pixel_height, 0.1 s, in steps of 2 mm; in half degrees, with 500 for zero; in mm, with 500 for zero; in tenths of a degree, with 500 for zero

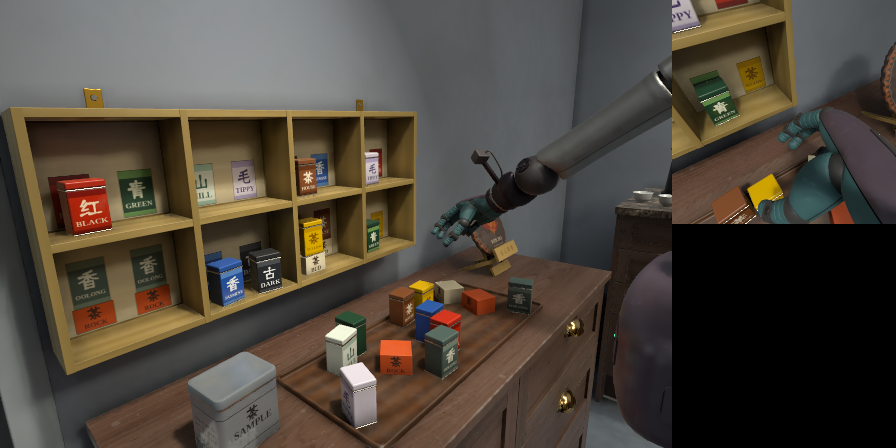R 237 241 885, -66 75 0, 1 1 100, 67, tips 15 5 124, 24 88 126, 6 88 125, -10 40 66, -22 39 60. Base. Camera 1241, -1 22 97, 100 4 0

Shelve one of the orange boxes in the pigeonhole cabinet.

R473250478501476494501t500500500i500500500m500501500r500500500l500500500 B500500500
